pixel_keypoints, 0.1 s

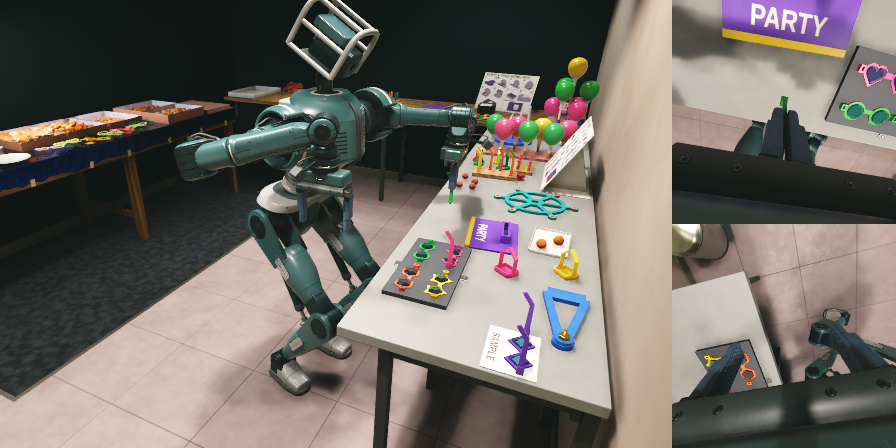R -26 -8 1036, -1 91 42, -90 -19 39, 100. L 360 -122 1412, -1 90 43, -42 38 -82, 5. Base. Camera 1349, 1 -91 -42

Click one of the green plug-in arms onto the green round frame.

R487417499512500499465485499 L613392471609452474610449469 B500500500
